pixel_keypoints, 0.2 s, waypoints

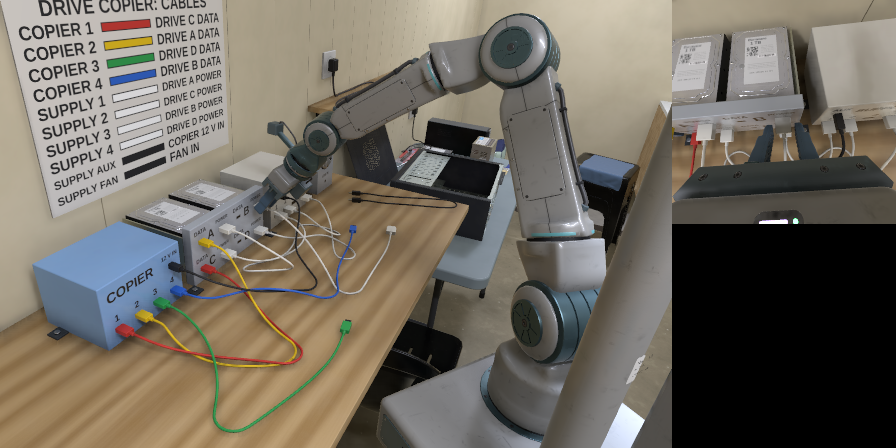R -149 -43 1024, -59 56 59, 44 -39 81, 30. Base. Camera 548, 6 -88 -47

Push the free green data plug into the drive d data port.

R466405480428466481444452486
